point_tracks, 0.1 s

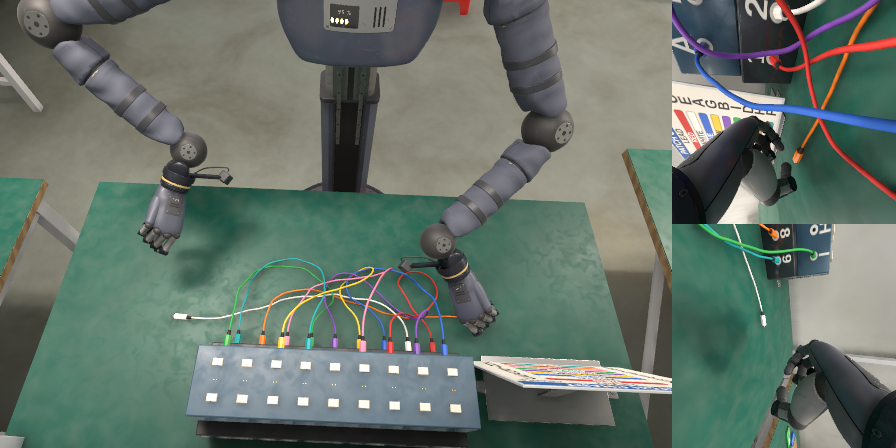R -402 34 948, -68 48 55, 22 85 -47, 10, tips 18 30 106, 18 64 107, 6 44 74, -10 40 66, -21 39 60. L 329 202 960, 68 36 64, 2 -88 48, 9, tips 17 -30 106, 18 -64 108, 6 -43 74, -10 -40 66, -22 -39 60. Base. Camera 1760, 2 -49 -87
0: (179.8, 211.3, 0.882)
1: (153.3, 232.4, 0.955)
2: (153.6, 244.0, 0.941)
3: (0.018, 0.030, 0.106)
4: (0.018, 0.064, 0.107)
5: (0.006, 0.044, 0.074)
6: (-0.010, 0.040, 0.066)
7: (-0.021, 0.039, 0.060)
10: (454.6, 300.0, 0.884)
11: (480.7, 306.9, 0.967)
12: (482.6, 319.6, 0.953)
13: (0.017, -0.030, 0.106)
14: (0.018, -0.064, 0.108)
15: (0.006, -0.043, 0.074)
16: (-0.010, -0.040, 0.066)
17: (-0.022, -0.039, 0.060)
base: (0.000, 0.000, 0.000)

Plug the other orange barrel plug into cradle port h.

10: (452.2, 302.0, 0.899)
11: (478.1, 308.8, 0.982)
12: (479.9, 321.5, 0.968)
14: (0.017, -0.064, 0.107)
